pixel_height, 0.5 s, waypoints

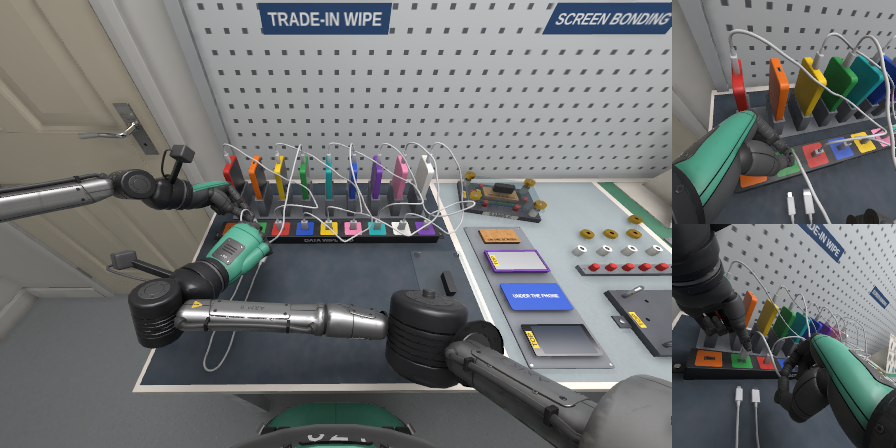R -168 405 301, 4 86 51, 48 -46 75, 0, tips 18 39 107, 19 51 108, 7 45 63, -10 43 56, -22 42 51. L -205 414 401, 65 75 -13, 2 -18 -98, 0, tips 15 -40 126, 16 -52 126, 7 -45 63, -10 -43 56, -22 -42 51. Base. Head 0 43. Camera 490, 0 74 67, 100 0 0

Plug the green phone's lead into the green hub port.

R253246085t500507496i501494497m500500500r500500500l500500500 L250219059500501501500t502478493i504519492m500500501r500501501l501501501 B500500500
